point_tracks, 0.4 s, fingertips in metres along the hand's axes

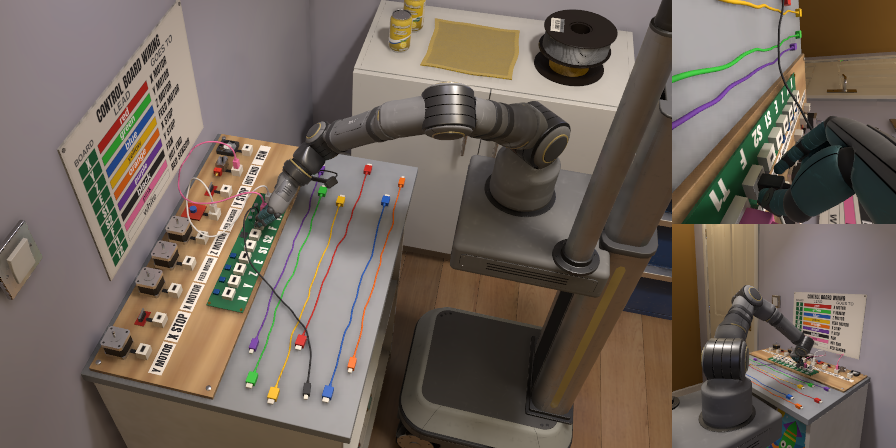R -160 -11 1442, -63 45 64, -27 64 -72, 10, tips 13 22 104, 13 54 105, 6 37 56. Base. Camera 1960, 0 -68 -74
0: (292.9, 191.0, 1.366)
1: (262.1, 213.4, 1.453)
2: (257.1, 222.5, 1.431)
3 thumb: (0.013, 0.022, 0.104)
4 index: (0.013, 0.054, 0.105)
5 middle: (0.006, 0.037, 0.056)
base: (0.000, 0.000, 0.000)

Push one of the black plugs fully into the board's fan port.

0: (299.3, 183.9, 1.337)
1: (268.5, 208.3, 1.425)
2: (263.3, 217.1, 1.403)
3 thumb: (0.013, 0.022, 0.105)
4 index: (0.013, 0.057, 0.106)
5 middle: (0.006, 0.036, 0.061)
